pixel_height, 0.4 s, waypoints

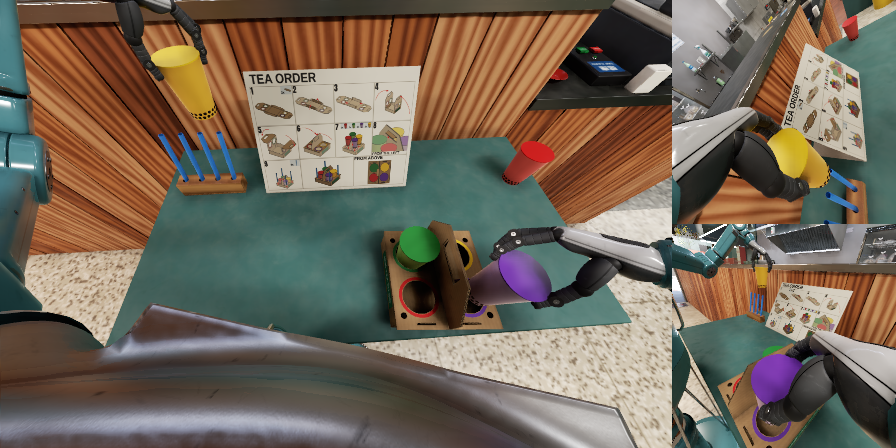R 293 351 109, -58 78 -25, -47 -7 88, 70, tips 15 6 124, 21 91 125, 4 90 125. L -290 205 465, -1 100 1, -68 0 -74, 69, tips 15 -6 124, 22 -90 125, 4 -90 125. Base. Camera 533, 0 86 51, 100 0 0

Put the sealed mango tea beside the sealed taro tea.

R519276184500500500485t503532496i499478499m501490499 L179094322499464499485t501473497i499521499m500507499 B500500500
